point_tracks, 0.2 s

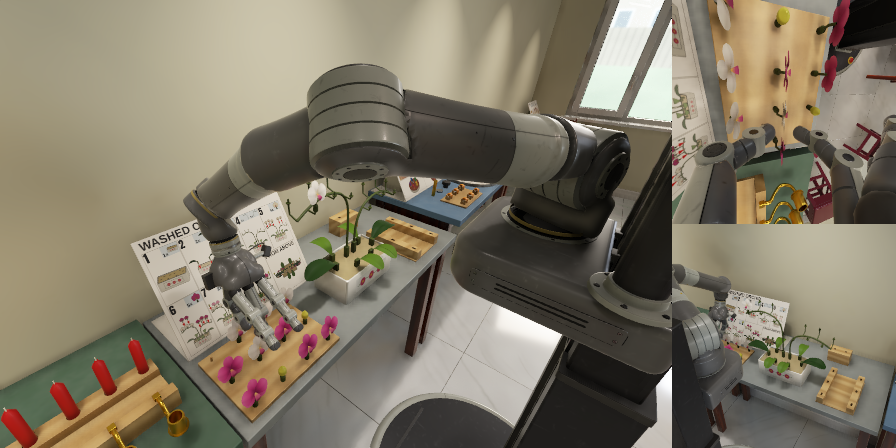R -187 221 705, 20 94 28, 74 4 -67, 23, tips 0 -24 175, 30 125 157, 0 23 178, -30 124 157. Base. Camera 642, 3 -88 -48
0: (234.6, 274.5, 0.672)
1: (244.9, 320.9, 0.720)
2: (256.0, 325.7, 0.691)
3: (0.000, -0.024, 0.175)
4: (0.030, 0.125, 0.157)
5: (0.000, 0.023, 0.178)
6: (-0.030, 0.124, 0.157)
base: (0.000, 0.000, 0.000)

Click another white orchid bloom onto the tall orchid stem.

0: (236.9, 280.3, 0.676)
1: (248.2, 326.5, 0.721)
2: (257.0, 330.5, 0.698)
3: (0.000, -0.020, 0.175)
4: (0.030, 0.124, 0.157)
5: (0.000, 0.018, 0.178)
